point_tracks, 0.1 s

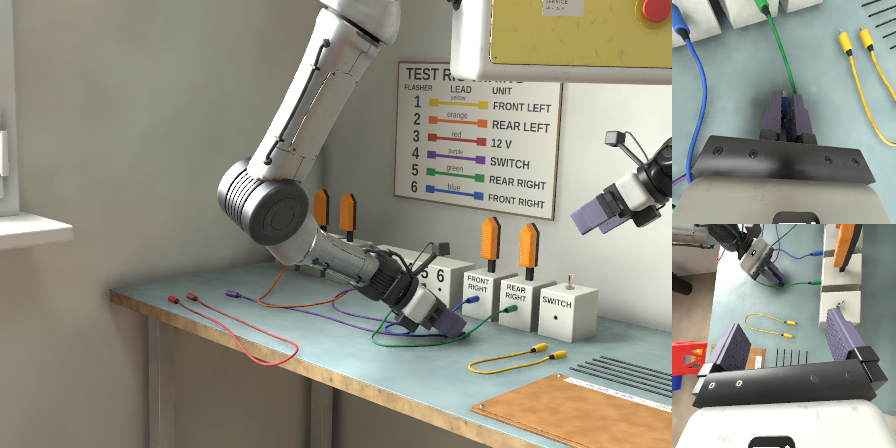R 416 -5 1456, -71 52 48, 56 -1 83, 94. L 204 177 1565, 80 55 24, 17 18 -97, 11. Base. Camera 456, 2 -99 -17
0: (657.9, 179.8, 1.398)
1: (580.8, 220.1, 1.408)
2: (603.5, 219.7, 1.503)
10: (397.8, 288.6, 1.537)
11: (454.9, 327.6, 1.550)
12: (449.6, 322.5, 1.580)
base: (0.000, 0.000, 0.000)

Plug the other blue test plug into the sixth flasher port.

10: (397.8, 288.0, 1.537)
11: (454.0, 326.1, 1.556)
12: (450.6, 322.8, 1.575)
